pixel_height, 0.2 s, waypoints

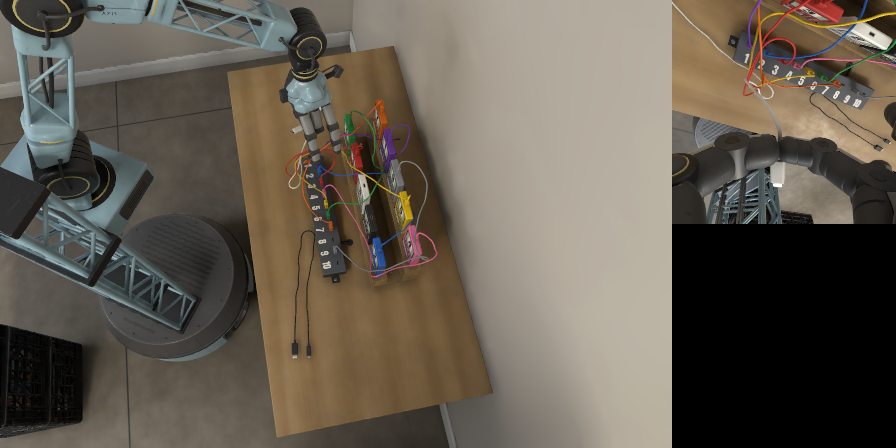R -75 1082 672, -2 99 -17, 52 -13 -84, 0, tips 0 -15 158, 30 95 176, 0 4 161, -30 95 177. Base. Camera 1420, 0 94 35, 100 0 0

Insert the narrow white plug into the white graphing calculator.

R317132342505533492500t500506497i500500500m500491494r500500500 B500500500
